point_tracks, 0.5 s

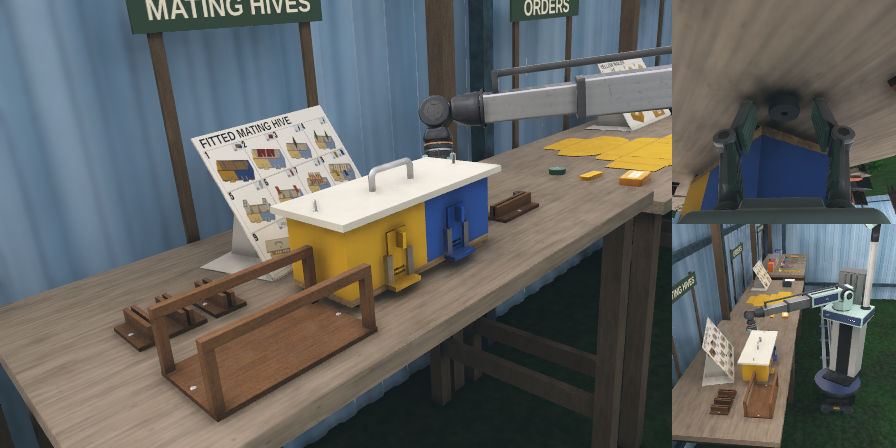R 234 -19 1230, 4 100 -3, 98 -5 -17, 54. Camera 408, -10 -95 -31
0: (438.0, 160.6, 1.234)
1: (423.7, 215.4, 1.237)
2: (457.7, 213.7, 1.224)

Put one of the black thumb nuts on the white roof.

0: (438.1, 160.6, 1.234)
1: (435.8, 214.8, 1.232)
2: (445.4, 214.3, 1.229)
